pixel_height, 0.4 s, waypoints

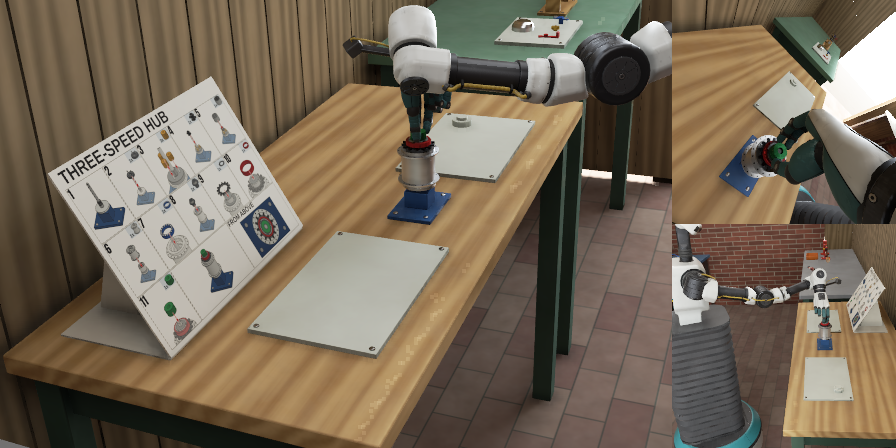R 107 584 1509, 0 100 0, 28 0 96, 23, tips 15 27 124, 23 67 125, 5 64 124, -10 43 56, -22 42 51. Base. Camera 735, -3 45 89, 100 6 0

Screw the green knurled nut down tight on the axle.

R418129150500499500537t500482500i500517500m501520501r500498508l501498506 B500499500
